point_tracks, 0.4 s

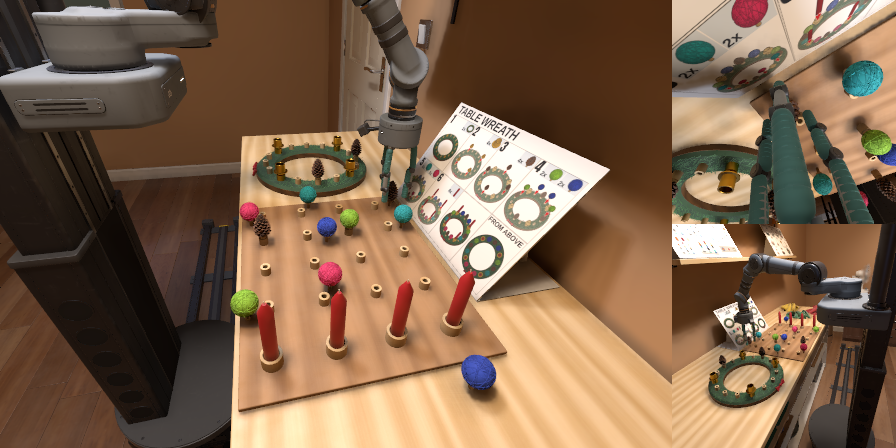R 149 -87 850, -3 83 56, 43 52 -74, 57. Base. Camera 457, 3 -83 -56
0: (396.0, 148.1, 0.783)
1: (382.3, 184.6, 0.879)
2: (398.3, 197.3, 0.821)
base: (0.000, 0.000, 0.000)

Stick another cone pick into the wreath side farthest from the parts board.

0: (396.0, 147.9, 0.782)
1: (384.5, 186.1, 0.870)
2: (396.0, 195.2, 0.829)
